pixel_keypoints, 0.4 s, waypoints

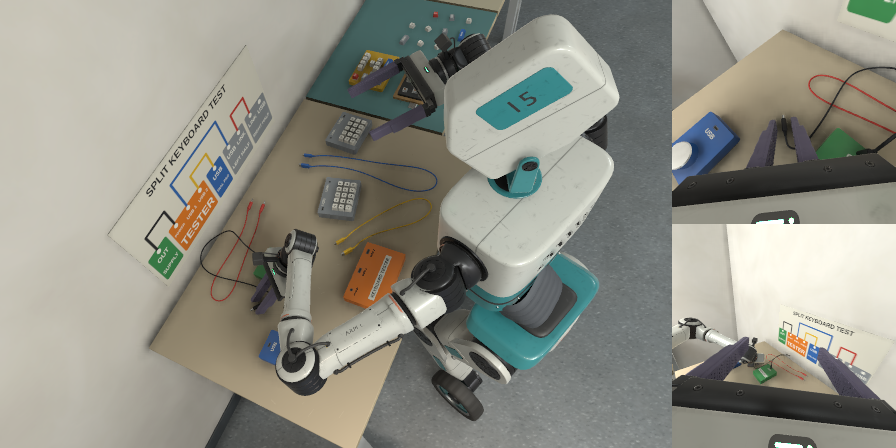R 62 -241 1063, -88 45 13, -31 -78 54, 128. L -204 212 1302, -47 64 61, -41 -77 49, 27. Base. Camera 2017, -14 -48 -87

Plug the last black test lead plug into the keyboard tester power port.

R578292500 L441579501422613496423623506 B500500500
